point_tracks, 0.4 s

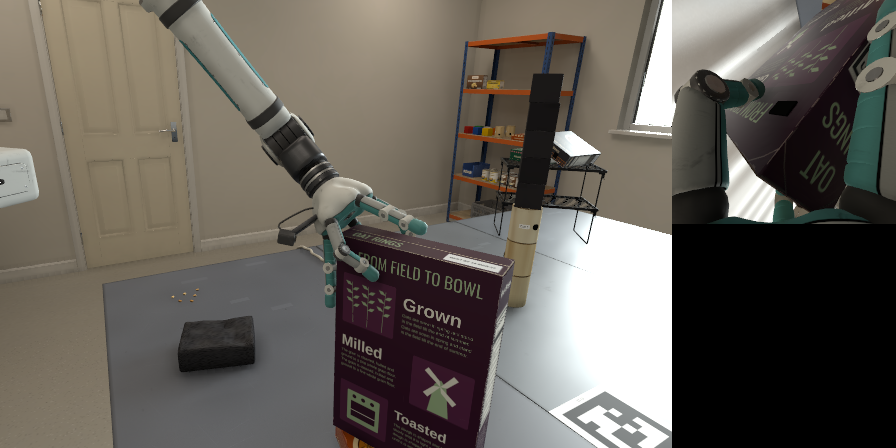R 74 57 620, 61 77 -21, 58 -24 78, 68, tips 0 -43 146, 106 -34 135, 23 34 147, -25 34 147, -98 -32 141. Camera 607, 2 -95 -31
0: (335.9, 200.8, 0.645)
1: (369.7, 271.0, 0.585)
2: (398.1, 252.8, 0.654)
3: (0.000, -0.043, 0.146)
4: (0.106, -0.034, 0.135)
5: (0.023, 0.034, 0.147)
6: (-0.025, 0.034, 0.147)
7: (-0.098, -0.032, 0.141)

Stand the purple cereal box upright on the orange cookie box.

0: (334.2, 197.7, 0.647)
1: (366.2, 268.4, 0.583)
2: (397.7, 248.8, 0.658)
3: (0.000, -0.048, 0.147)
4: (0.108, -0.035, 0.134)
5: (0.028, 0.039, 0.147)
6: (-0.028, 0.039, 0.147)
7: (-0.104, -0.034, 0.136)
